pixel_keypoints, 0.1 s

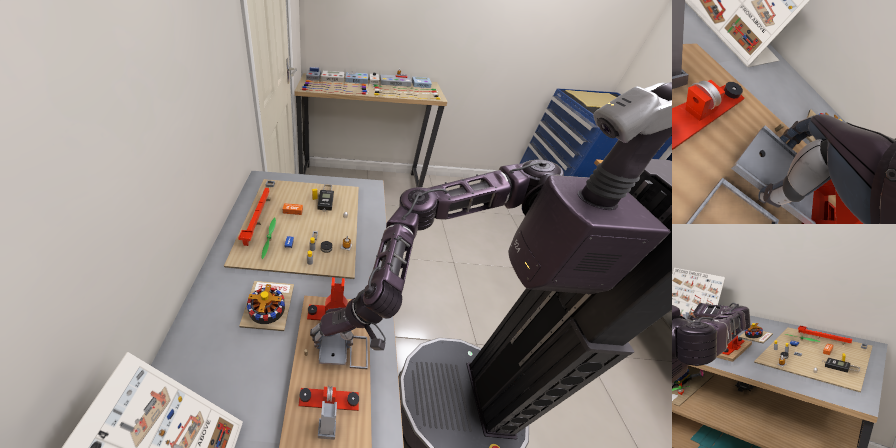R -6 288 748, -3 75 66, -100 -6 3, 59, tips 13 3 105, 20 75 105, 5 75 105, -9 36 47, -18 35 43. Base. Camera 1614, 4 -75 -66

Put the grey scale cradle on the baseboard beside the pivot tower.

R498637503510679503483676502t501516500i499491500m500493500r500500500l500500500 B500500500
